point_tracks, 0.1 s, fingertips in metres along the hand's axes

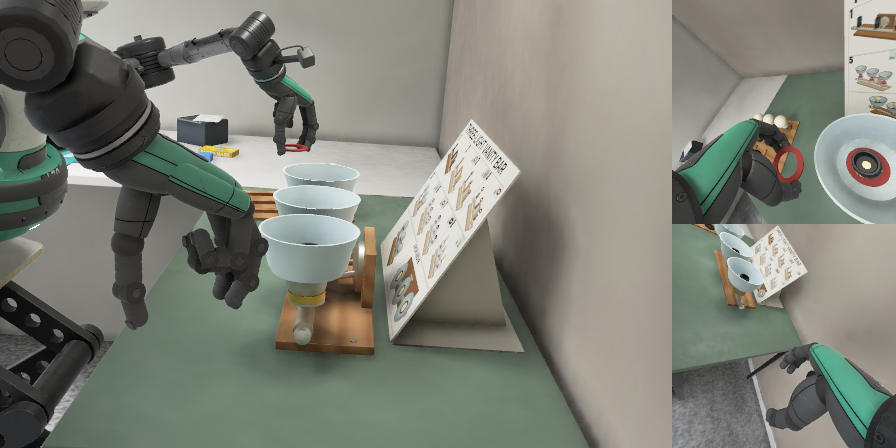R -114 55 548, -5 96 29, 75 -15 64, 62, tips 14 8 124, 23 85 125, 6 85 126, -10 40 66, -22 39 60. L -78 -144 1332, -6 95 30, -58 21 -79, 48, tips 16 -13 124, 24 -76 125, 6 -77 125, -10 -43 56, -22 -42 51. Base. Camera 457, 6 -95 -30
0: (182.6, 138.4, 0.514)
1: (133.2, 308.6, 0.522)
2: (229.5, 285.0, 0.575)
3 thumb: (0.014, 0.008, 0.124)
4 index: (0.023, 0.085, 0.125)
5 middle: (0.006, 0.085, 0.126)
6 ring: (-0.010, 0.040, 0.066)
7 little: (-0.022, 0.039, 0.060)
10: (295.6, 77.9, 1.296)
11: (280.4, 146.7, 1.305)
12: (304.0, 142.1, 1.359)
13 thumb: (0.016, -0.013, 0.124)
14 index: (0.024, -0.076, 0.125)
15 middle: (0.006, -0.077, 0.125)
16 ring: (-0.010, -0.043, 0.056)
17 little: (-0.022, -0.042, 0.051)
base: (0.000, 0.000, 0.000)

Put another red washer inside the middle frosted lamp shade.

0: (182.4, 138.8, 0.513)
1: (133.0, 309.1, 0.522)
2: (229.5, 285.3, 0.575)
3 thumb: (0.015, 0.008, 0.124)
6 ring: (-0.010, 0.041, 0.065)
7 little: (-0.021, 0.039, 0.060)
10: (300.8, 75.8, 1.243)
11: (287.7, 147.0, 1.257)
12: (306.8, 143.4, 1.299)
13 thumb: (0.018, -0.035, 0.120)
14 index: (0.023, -0.064, 0.123)
15 middle: (0.006, -0.066, 0.122)
16 ring: (-0.011, -0.043, 0.055)
